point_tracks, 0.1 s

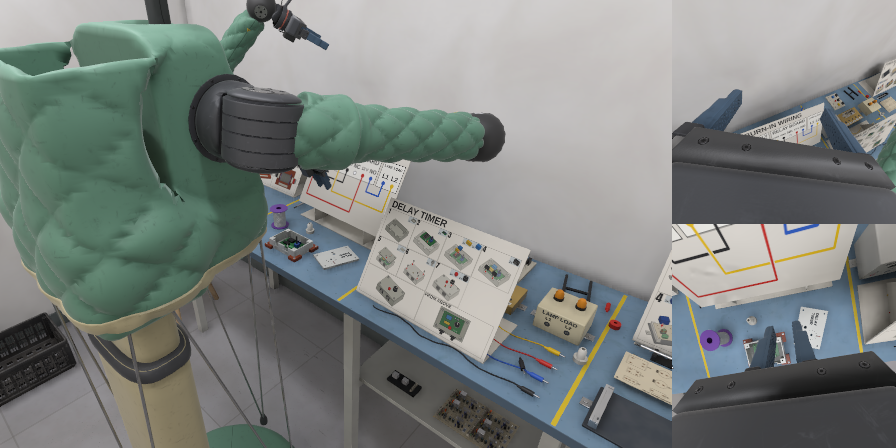R -39 -129 1425, 32 61 73, 73 33 -60, 24. L -50 -586 1423, 83 31 46, 23 55 -80, 110. Base. Camera 840, -1 -87 -49
0: (309.6, 155.9, 1.338)
1: (318.1, 180.9, 1.438)
2: (327.9, 184.7, 1.412)
10: (286.3, 20.6, 1.368)
11: (323.7, 44.7, 1.371)
12: (315.4, 35.8, 1.475)
base: (0.000, 0.000, 0.000)

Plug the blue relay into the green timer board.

0: (323.8, 150.2, 1.323)
1: (331.4, 175.9, 1.423)
2: (341.6, 179.6, 1.397)
10: (286.5, 20.6, 1.367)
11: (323.9, 44.8, 1.370)
12: (315.5, 35.8, 1.474)
